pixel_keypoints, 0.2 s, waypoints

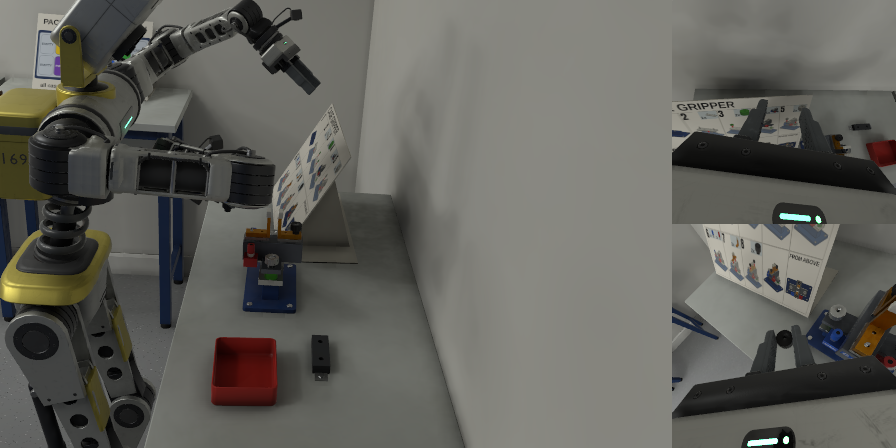R -237 -53 1635, 46 37 81, 74 34 -58, 22. L -55 -312 1693, 70 70 16, -19 40 -90, 45. Base. Camera 821, 8 -90 -42

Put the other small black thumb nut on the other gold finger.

R365425477400462470405466476 L437234500 B500500500
